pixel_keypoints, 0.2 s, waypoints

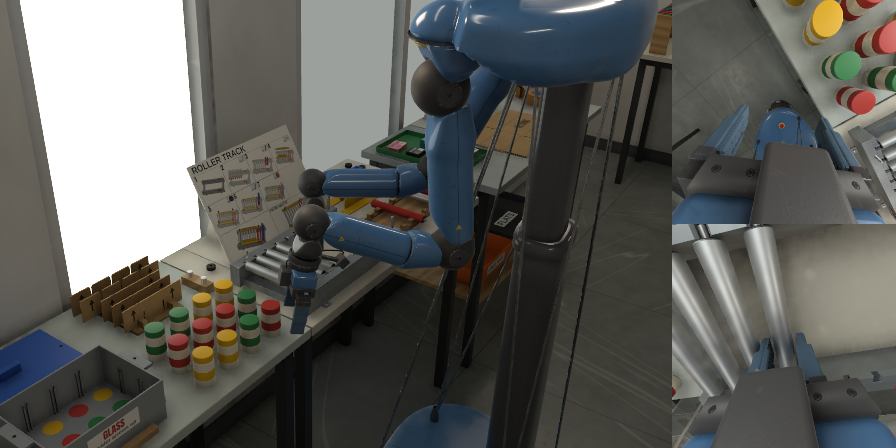R -63 94 2014, -1 88 47, 58 -38 72, 33. L -90 195 1624, -18 88 43, -19 -46 87, 94. Base. Camera 1081, 2 -88 -47

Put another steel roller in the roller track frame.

R478477496 L466562500 B500500500
